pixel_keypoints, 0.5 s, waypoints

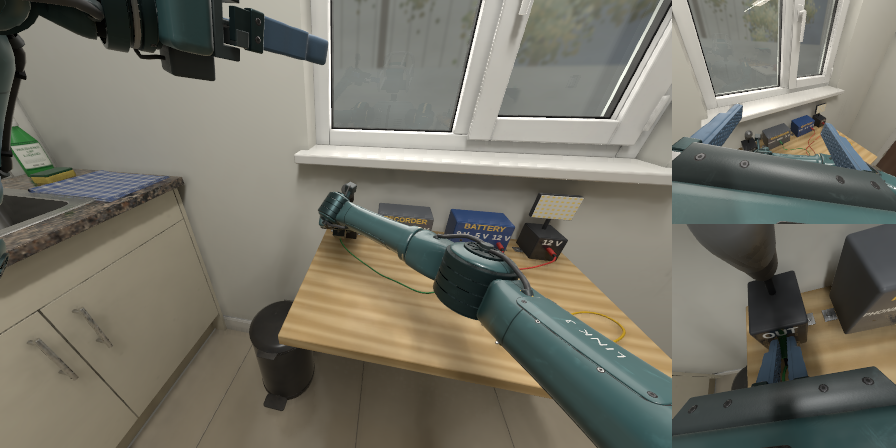R 28 13 728, 14 23 96, 98 10 -17, 11. L -62 -200 260, 70 -26 67, 69 51 -52, 110. Base. Camera 426, 0 -87 -50

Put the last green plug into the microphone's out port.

R503490501501504502515507499 L311170499 B500500500
